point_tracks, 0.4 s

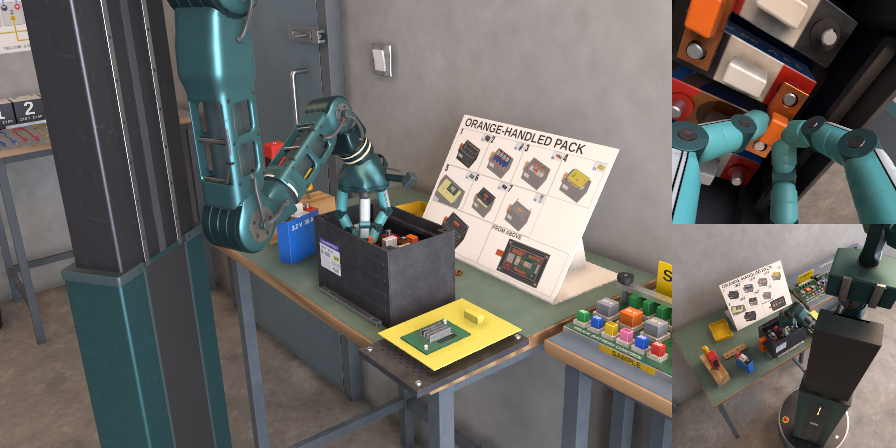R 49 24 1344, 1 95 32, -84 18 -52, 6, tips 0 -21 153, 5 3 149, -5 3 148. Base. Camera 630, -7 -93 -35
0: (361.7, 173.1, 1.306)
1: (367.2, 234.9, 1.350)
2: (355.7, 237.5, 1.337)
3: (0.000, -0.021, 0.153)
4: (0.005, 0.003, 0.149)
5: (-0.005, 0.003, 0.148)
base: (0.000, 0.000, 0.000)

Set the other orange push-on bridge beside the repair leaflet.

0: (361.6, 153.3, 1.293)
1: (372.0, 215.4, 1.344)
2: (350.3, 219.9, 1.319)
3: (0.000, 0.013, 0.131)
4: (-0.024, -0.014, 0.120)
5: (0.023, -0.014, 0.121)
